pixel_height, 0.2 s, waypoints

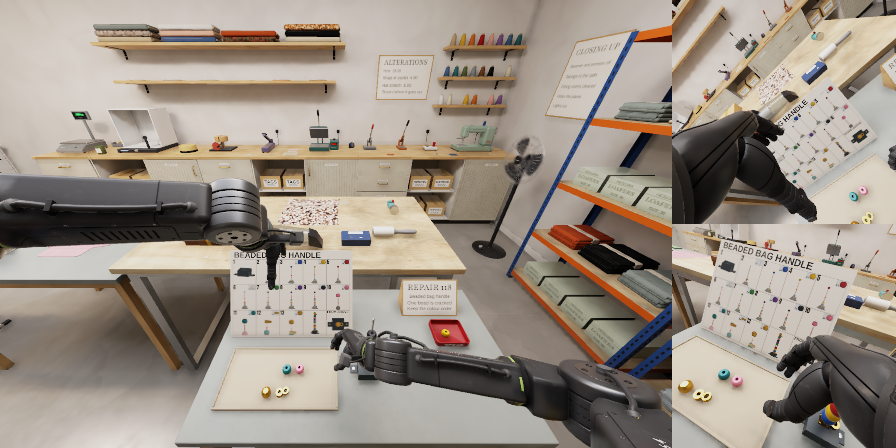R 1 578 319, -50 87 -4, -7 1 100, 38, tips 13 14 104, 20 64 106, 5 65 105, -8 34 55, -18 33 49. L -122 311 355, 0 100 0, 2 0 -100, 81, tips 13 10 103, 18 -89 104, 3 -90 105, -11 -90 102, -24 -88 86. Base. Camera 735, 0 51 86, 100 0 0

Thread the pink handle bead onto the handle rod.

R319358106501494501501t500500500i500500500m500500500r500500500l501500501 L276265424500500500500 B500500500
